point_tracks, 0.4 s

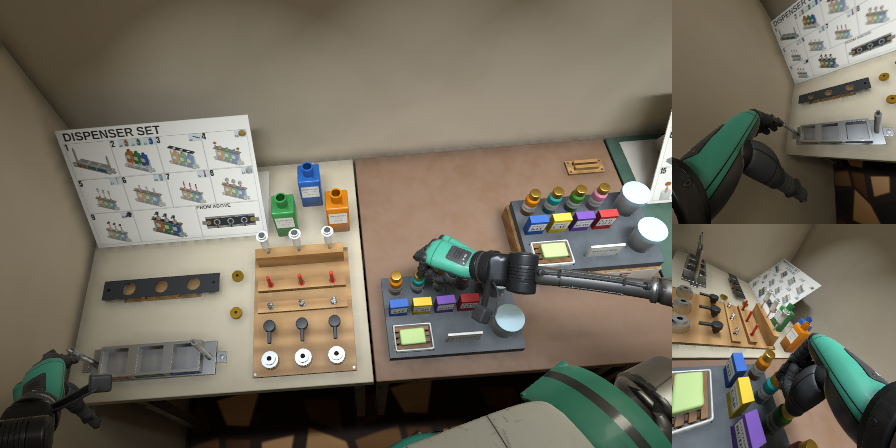R 178 103 1025, -28 37 89, -79 -61 1, 0, tips 21 44 80, 17 48 124, 6 43 74, -10 40 66, -22 39 60. L -417 273 813, 6 49 87, 55 71 -43, 96, tips 15 12 123, 21 -106 124, 4 -106 125, -13 -107 122, -28 -104 102. Base. Camera 1056, -6 -50 -87
0: (449.0, 254.7, 0.918)
1: (424.9, 275.9, 1.025)
2: (417.2, 270.0, 1.025)
3: (0.021, 0.044, 0.080)
4: (0.017, 0.048, 0.124)
5: (0.006, 0.043, 0.074)
6: (-0.010, 0.040, 0.066)
7: (-0.022, 0.039, 0.060)
10: (38.5, 372.8, 0.708)
11: (92.7, 420.6, 0.788)
12: (69.2, 360.0, 0.838)
13: (0.015, 0.012, 0.123)
14: (0.021, -0.106, 0.124)
15: (0.004, -0.106, 0.125)
16: (-0.013, -0.107, 0.122)
17: (-0.028, -0.104, 0.102)
base: (0.000, 0.000, 0.000)

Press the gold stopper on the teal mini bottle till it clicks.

0: (447.6, 252.2, 0.911)
1: (424.0, 274.4, 1.017)
2: (416.2, 268.4, 1.018)
3: (0.021, 0.044, 0.081)
5: (0.006, 0.044, 0.075)
10: (38.7, 371.8, 0.709)
11: (92.8, 419.8, 0.788)
12: (69.4, 359.4, 0.839)
